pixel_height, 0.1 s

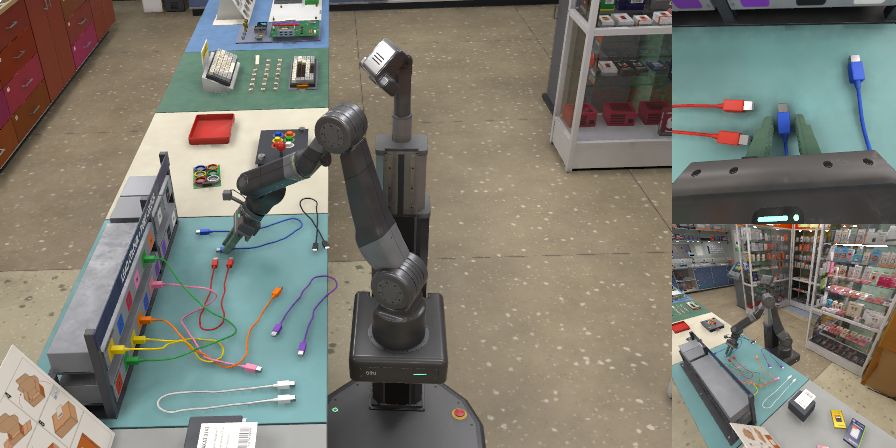R -353 1210 1761, -60 80 -7, -12 0 99, 28. Base. Camera 1228, -2 54 84, 100 3 0

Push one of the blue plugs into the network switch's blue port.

R226245018500500500472 B500500500
